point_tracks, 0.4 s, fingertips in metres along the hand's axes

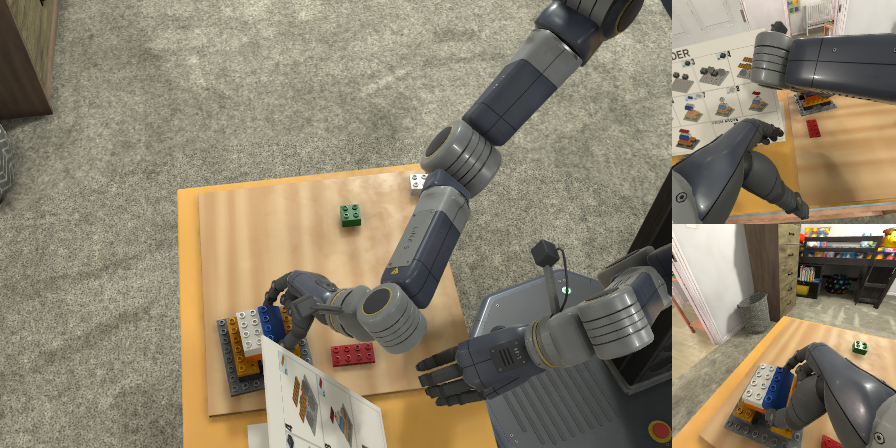R -89 144 1163, -57 58 58, -25 -79 55, 40, tips 15 8 125, 15 82 126, 6 45 63, -10 43 56, -22 42 51. L 172 177 1085, -16 22 96, 92 -31 22, 96, tips 15 12 123, 21 -106 124, 4 -106 125, -13 -107 122, -28 -104 102. Base. Camera 1103, 0 -59 -81
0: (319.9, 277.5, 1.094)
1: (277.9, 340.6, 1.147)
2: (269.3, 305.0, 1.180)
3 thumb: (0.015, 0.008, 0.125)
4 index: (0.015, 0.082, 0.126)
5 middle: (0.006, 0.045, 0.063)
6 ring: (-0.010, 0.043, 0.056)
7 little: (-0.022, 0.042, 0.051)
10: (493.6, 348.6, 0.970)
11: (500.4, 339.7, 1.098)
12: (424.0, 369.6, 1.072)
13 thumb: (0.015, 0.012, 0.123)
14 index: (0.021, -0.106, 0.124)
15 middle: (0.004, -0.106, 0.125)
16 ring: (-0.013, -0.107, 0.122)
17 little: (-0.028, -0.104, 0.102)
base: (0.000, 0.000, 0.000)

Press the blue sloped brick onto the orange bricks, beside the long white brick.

0: (319.3, 275.9, 1.090)
1: (276.4, 334.6, 1.147)
2: (270.0, 307.8, 1.172)
3 thumb: (0.015, 0.024, 0.124)
4 index: (0.017, 0.066, 0.124)
5 middle: (0.006, 0.045, 0.062)
6 ring: (-0.010, 0.044, 0.056)
7 little: (-0.021, 0.041, 0.051)
10: (492.6, 349.2, 0.970)
11: (499.6, 340.2, 1.098)
12: (423.2, 370.2, 1.073)
